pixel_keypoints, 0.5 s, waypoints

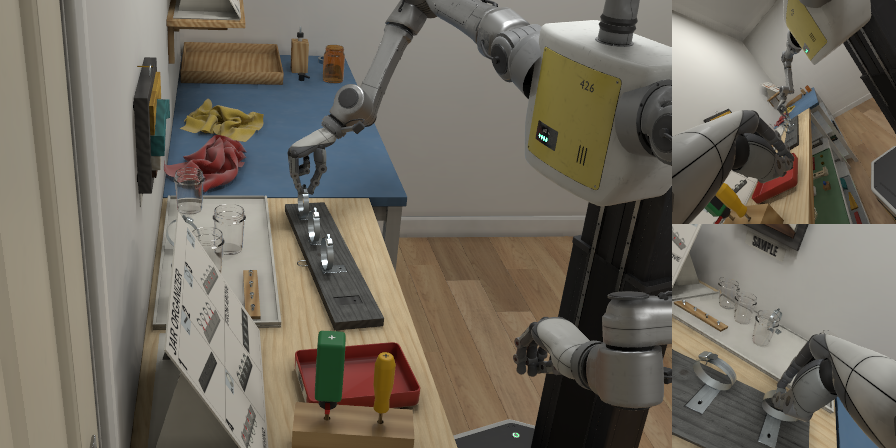R -74 -84 2044, -6 96 26, -97 0 -23, 1, tips 16 37 134, 17 60 135, 7 49 68, -11 47 60. L 308 219 1307, -23 57 79, 30 81 -50, 0, tips 19 -53 132, 24 -61 136, 6 -49 132, -11 -55 131. Camera 968, 6 -89 -46

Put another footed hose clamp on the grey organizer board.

R471371500473446500463446500t500498500i500501500m500499500r500499500 L735657500704724499696702501t502479489i497519492m500502499r500500500
